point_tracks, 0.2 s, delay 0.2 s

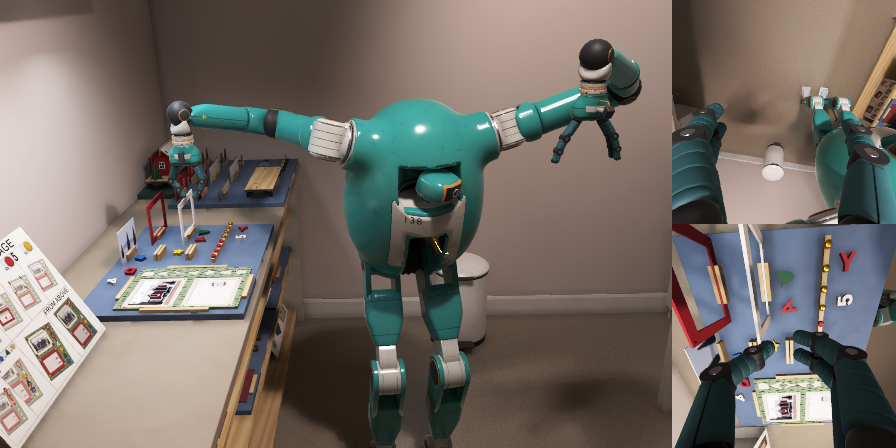R -432 -91 1877, 4 94 35, 100 -2 -4, 20, tips 0 -19 145, 12 18 147, -12 18 147. L 601 -166 1531, 3 93 35, -99 8 -11, 126, tips 0 75 145, 12 -74 147, -12 -74 147. Base. Camera 745, -3 -93 -35
0: (183.6, 152.3, 1.835)
1: (181.7, 192.2, 1.878)
2: (195.1, 191.8, 1.876)
3: (0.000, -0.019, 0.145)
4: (0.012, 0.018, 0.147)
5: (-0.012, 0.018, 0.147)
10: (590.1, 104.3, 1.489)
11: (555.9, 156.2, 1.523)
12: (613.3, 152.2, 1.539)
13: (0.000, 0.075, 0.145)
14: (0.012, -0.074, 0.147)
15: (-0.012, -0.074, 0.147)
base: (0.000, 0.000, 0.000)

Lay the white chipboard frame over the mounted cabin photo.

0: (180.3, 147.1, 1.924)
1: (178.4, 185.2, 1.967)
2: (191.2, 185.0, 1.965)
3: (0.000, -0.020, 0.146)
10: (590.0, 104.5, 1.489)
11: (555.8, 156.5, 1.523)
12: (613.2, 152.3, 1.540)
